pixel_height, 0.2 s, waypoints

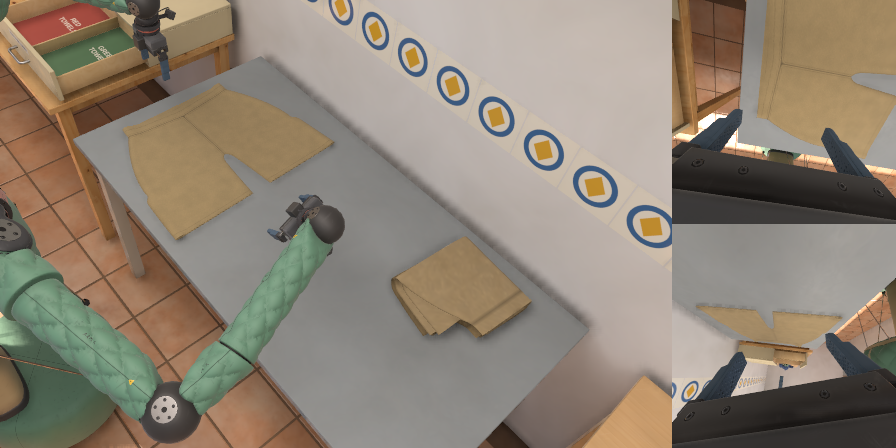R -23 1167 925, -42 66 62, -62 29 -73, 110. L -445 1126 1437, 0 100 0, 65 0 -76, 110. Base. Camera 1389, 7 79 61, 100 -9 0

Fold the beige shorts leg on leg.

R290211222495501504500 L154064263500500500500 B500500500
